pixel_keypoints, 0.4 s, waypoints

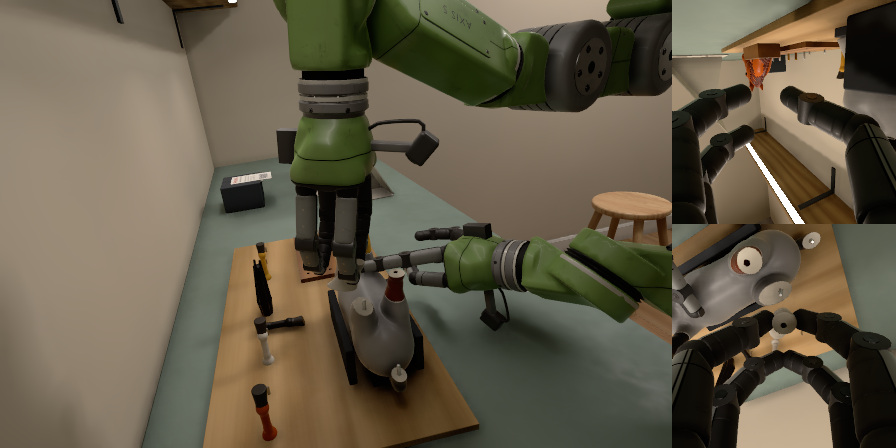R 1 39 403, 2 91 41, -25 40 -88, 11, tips 18 -13 146, 18 14 147, -18 4 146, -18 -6 146. L 111 45 589, -60 -2 80, -77 26 -58, 21, tips 18 4 145, 18 -33 147, -18 -33 146, -18 107 125. Base. Camera 359, -12 -92 -38

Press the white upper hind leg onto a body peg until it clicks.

R499393503504557490498572515t500509497i500488496m500490496r500510496 L645568506564564506585546508t500500500i500500500m500500500r500499501 B500500500
